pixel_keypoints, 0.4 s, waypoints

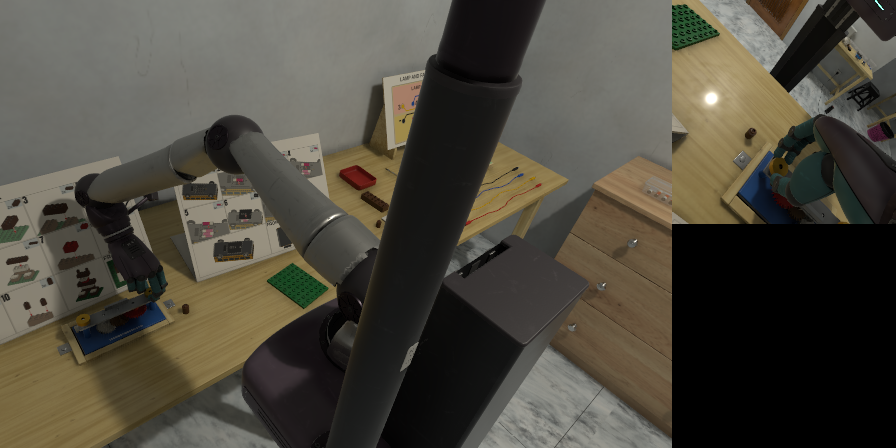R -408 144 1009, -13 78 61, 79 46 -41, 18, tips 14 30 124, 24 64 125, 6 64 124, -10 43 56, -22 42 51. Base. Camera 1621, 14 -78 -61

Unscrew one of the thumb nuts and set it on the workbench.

R308534499314581512315610486t501490500i500510500m500510500r500500503l500499503 B500500500
